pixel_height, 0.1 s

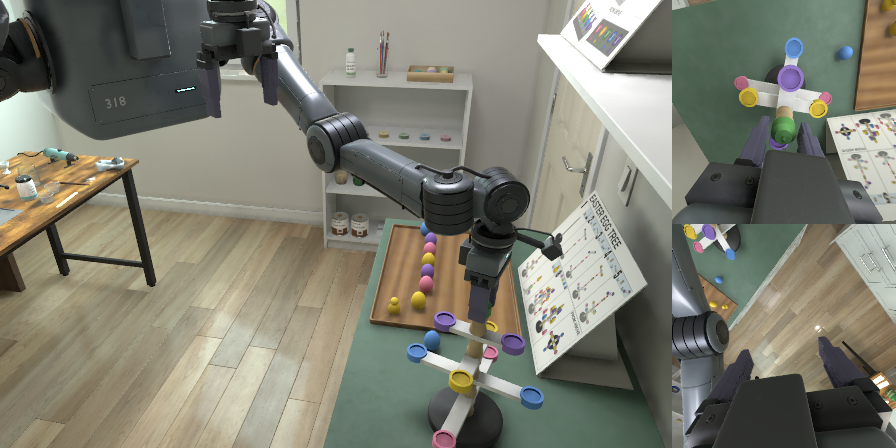R -152 215 802, 0 100 0, -76 0 -65, 94. L 241 537 685, 0 100 0, 53 0 85, 42. Base. Camera 816, -1 48 88, 100 1 0

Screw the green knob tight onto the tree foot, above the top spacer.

R242101601 L481305279501500500475 B500500500
